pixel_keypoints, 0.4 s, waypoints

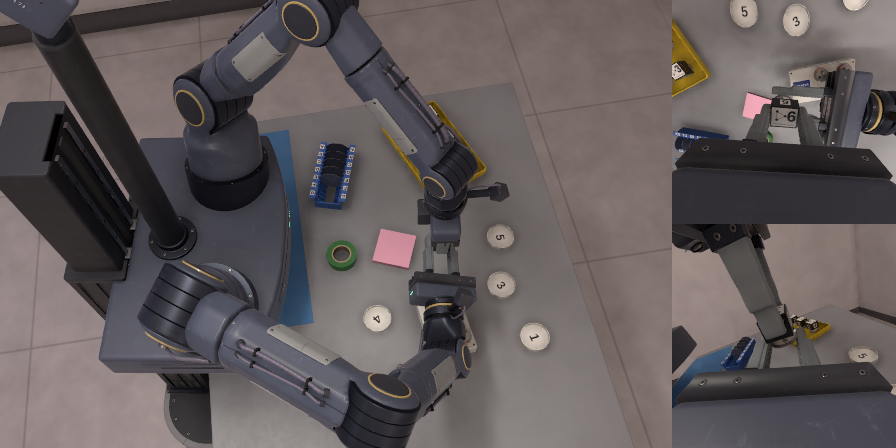R 191 35 1313, 2 -88 48, 98 11 15, 31. L 190 24 1277, 8 47 88, -3 88 -47, 34. Base. Camera 1326, -7 -48 -87

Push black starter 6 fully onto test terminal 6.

R605618501592526501612529500 L607467496604531499603503494 B500500500
